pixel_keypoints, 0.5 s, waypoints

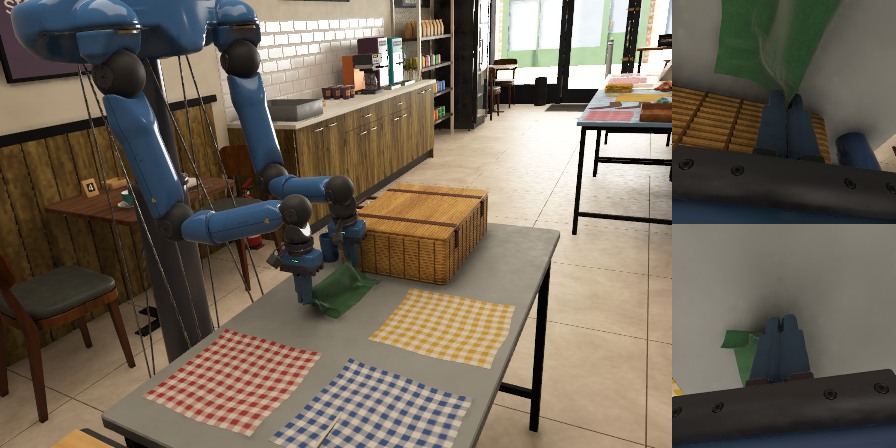R -76 178 1259, 7 94 35, -89 -10 44, 3. L 47 100 1434, 17 84 51, -89 -9 45, 5. Base. Camera 1451, -7 -94 -34

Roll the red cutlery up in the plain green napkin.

R463540500471608501465606499 L509498500513551499519553501 B500500500
